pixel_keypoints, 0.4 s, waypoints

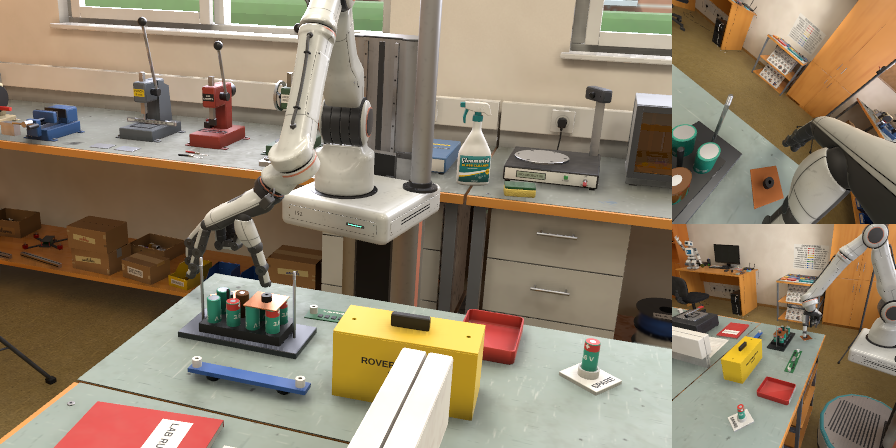R -226 104 1585, -4 94 34, -96 -13 24, 136, tips 22 -15 175, 34 146 178, 9 149 178, -14 57 94, -30 55 84. Base. Camera 686, 2 -94 -33

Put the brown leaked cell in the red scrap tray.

R392464483421555481365540484t499521501i500489500m500485500r500500499l500500500 B500499500
